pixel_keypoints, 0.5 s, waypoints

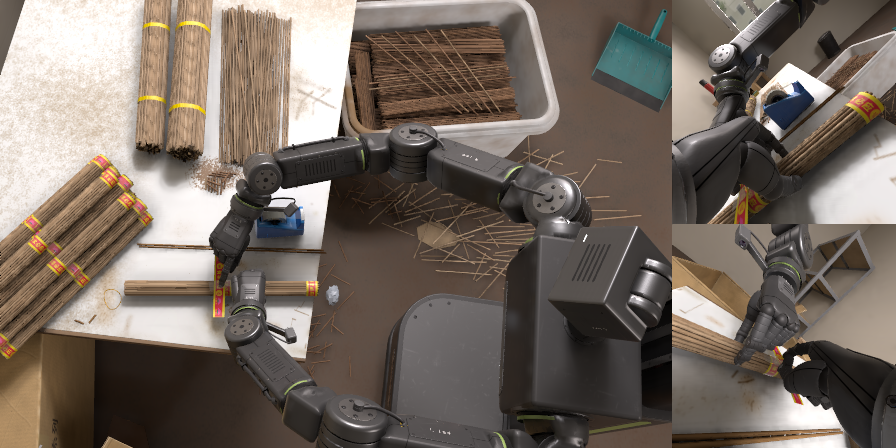R -211 75 1478, -24 57 79, -43 67 -61, 0, tips 27 66 79, 24 92 102, 5 34 54, -8 31 50, -19 31 46. L -158 126 1475, -10 10 99, 0 100 -10, 16, tips 13 -18 105, 12 -56 105, 5 -38 53, -8 -35 47, -18 -35 43. Camera 2024, 10 -33 -94

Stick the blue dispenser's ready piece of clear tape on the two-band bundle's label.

R409473479t500500500i500500500m500499500r500500500l500500500 L420591500420600501420585500t501488497i502511497m500500500r500500500l500500500
